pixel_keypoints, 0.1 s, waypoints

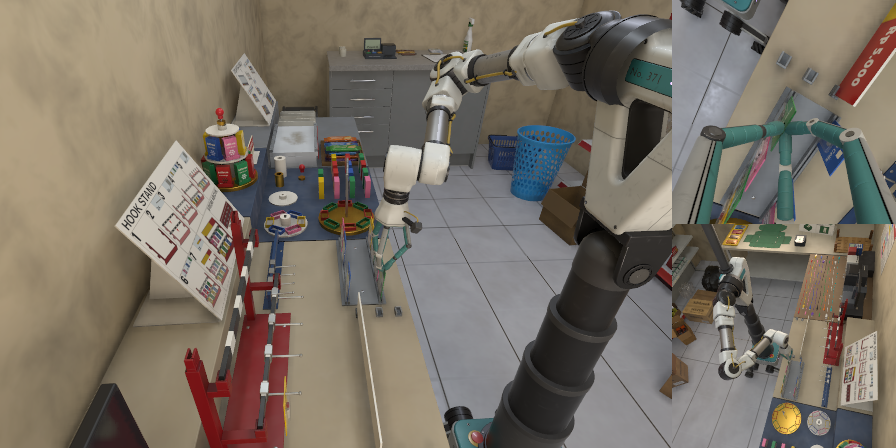R 125 110 1024, -7 84 55, -100 -3 -8, 0, tips 0 -5 199, 4 5 199, -4 5 199. Base. Camera 760, 0 -83 -55

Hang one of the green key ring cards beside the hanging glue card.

R548490415546552421535552420t500511496i487491493m512491494 B500500500
